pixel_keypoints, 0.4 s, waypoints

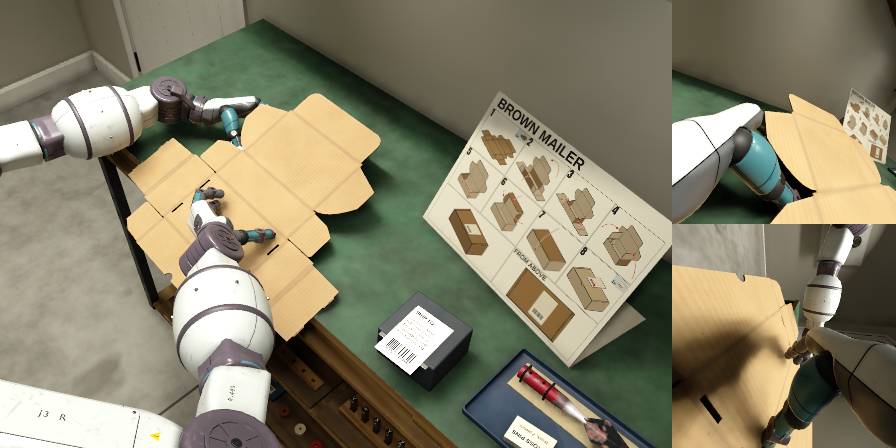R -193 -13 1365, 51 -14 85, -79 -47 39, 119, tips 21 -14 151, 30 130 154, 5 130 155. L -153 -180 1530, 61 78 -13, -77 55 -32, 119, tips 21 14 152, 30 -130 154, 6 -130 155. Base. Camera 1866, -1 -68 -73

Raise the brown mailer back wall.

R366518517431529516381480515t502499500i500500500m500500500 L401320500407404500456357500t500500500i500500500 B500500500
